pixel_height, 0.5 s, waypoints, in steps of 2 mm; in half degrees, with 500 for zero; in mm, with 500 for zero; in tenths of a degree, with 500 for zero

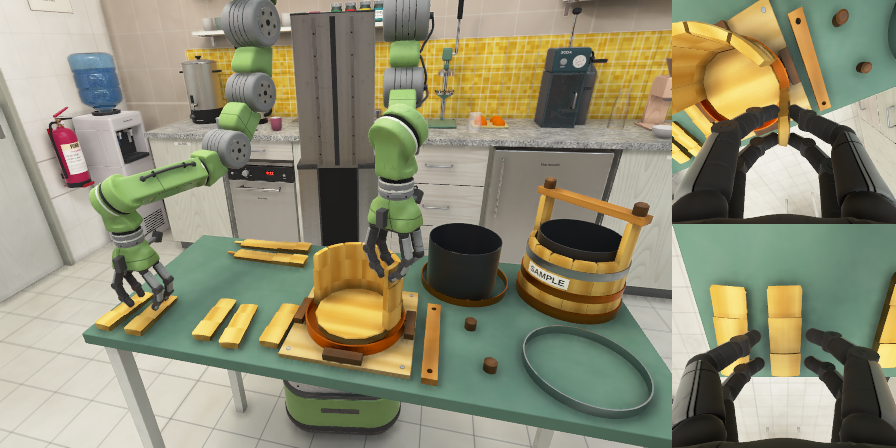R -457 517 721, 0 100 0, 97 0 -22, 49, tips 18 -33 146, 18 32 146, -18 32 147, -18 -32 147. L 93 385 608, -1 100 -1, 76 0 -65, 7, tips 19 11 147, 18 -12 146, -18 -12 146, -18 11 147. Base. Camera 1370, -2 43 90, 100 4 0

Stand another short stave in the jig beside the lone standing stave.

R147298425500500500499t500501500i500499500m500500500r500500500 L393272486502498499493t500491496i500513495m500513495r500486494 B500500500
